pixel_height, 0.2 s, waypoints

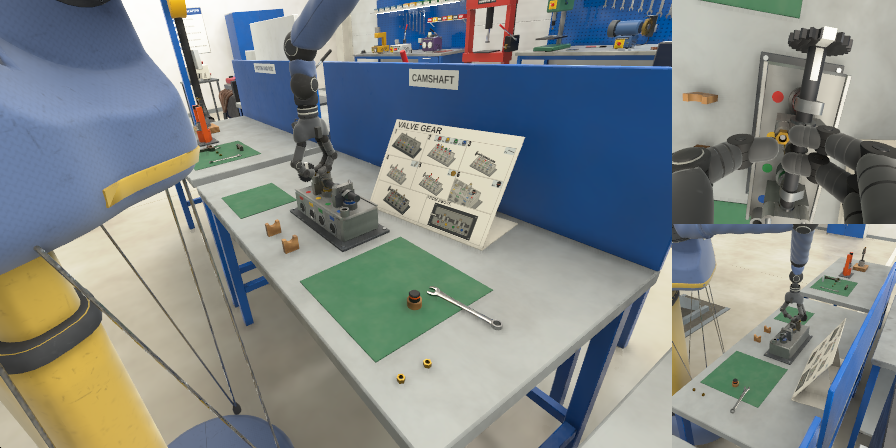R -99 387 1060, 0 100 0, 79 0 61, 6, tips 0 -17 158, 15 14 160, -15 9 160. Camera 539, -5 47 88, 100 10 0

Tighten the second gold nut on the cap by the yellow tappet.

R315173151500543500496t500501499i500498499m500499500
